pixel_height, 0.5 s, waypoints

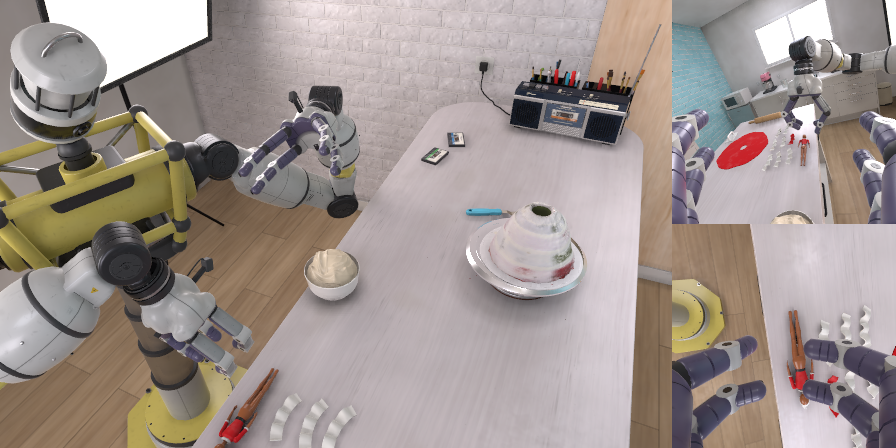R -308 854 651, 28 96 9, 82 -19 -55, 59, tips 29 -48 231, 29 37 213, -29 37 213, -29 -37 213. L -160 639 1025, -26 7 -96, -90 35 27, 202, tips 29 117 235, 29 -117 234, -29 -117 234, -29 117 234. Camera 1004, -4 62 78, 100 7 0

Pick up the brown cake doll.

R248374078489491527483t500510486i500500497m500500497r500500498 L289168364500500500500
